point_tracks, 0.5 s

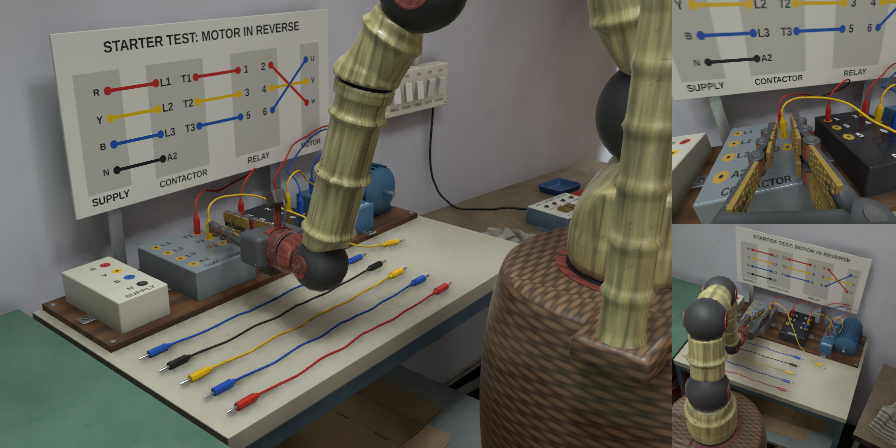R -196 5 1277, -63 -19 76, 78 -19 60, 20. Base. Camera 561, -1 -93 -35
0: (260.9, 240.1, 1.187)
1: (213.6, 228.0, 1.266)
2: (233.3, 223.5, 1.289)
base: (0.000, 0.000, 0.000)

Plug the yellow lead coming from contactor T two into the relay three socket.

0: (281.8, 214.9, 1.134)
1: (254.9, 198.5, 1.239)
2: (275.2, 208.3, 1.253)
